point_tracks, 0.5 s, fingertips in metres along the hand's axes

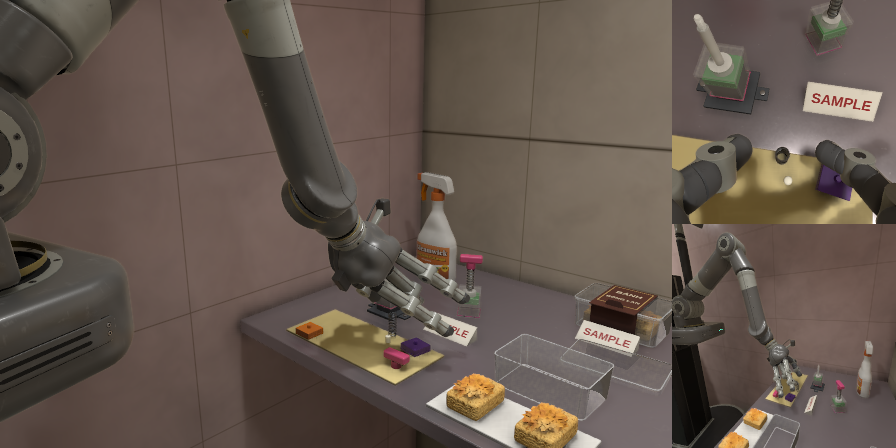R 94 127 954, 42 62 66, 76 16 -63, 52, tips 0 -39 176, 30 125 157, 0 37 178, -30 124 157. Camera 454, -2 -96 -26
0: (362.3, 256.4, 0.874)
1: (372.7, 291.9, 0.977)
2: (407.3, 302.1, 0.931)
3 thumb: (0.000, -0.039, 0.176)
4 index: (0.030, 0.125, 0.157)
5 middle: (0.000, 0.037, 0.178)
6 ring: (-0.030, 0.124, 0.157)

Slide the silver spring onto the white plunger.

0: (362.5, 278.1, 0.884)
1: (376.0, 312.1, 0.982)
2: (403.6, 320.9, 0.945)
3 thumb: (0.000, -0.032, 0.176)
4 index: (0.030, 0.125, 0.158)
5 middle: (0.000, 0.030, 0.178)
6 ring: (-0.030, 0.125, 0.157)
